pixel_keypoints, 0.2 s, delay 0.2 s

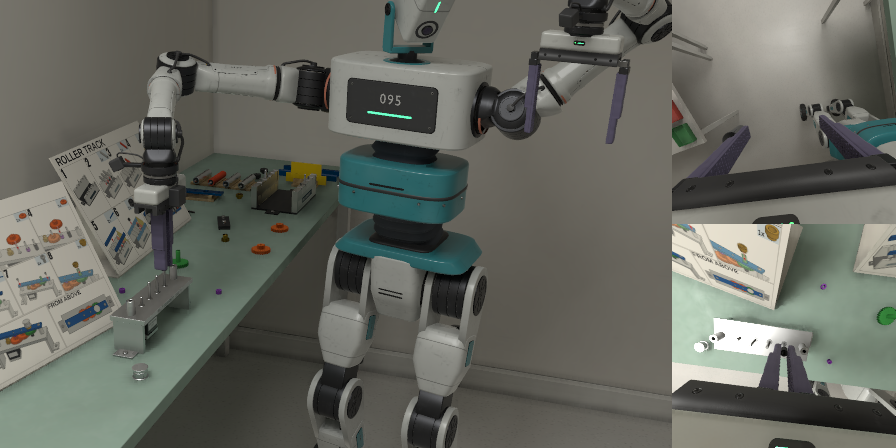R -341 75 1533, -4 94 33, 25 -31 92, 12. L 407 -163 1353, -4 94 33, -89 -19 41, 128. Base. Camera 719, 4 -94 -33

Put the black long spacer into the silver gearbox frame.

R326475502326564505330558498
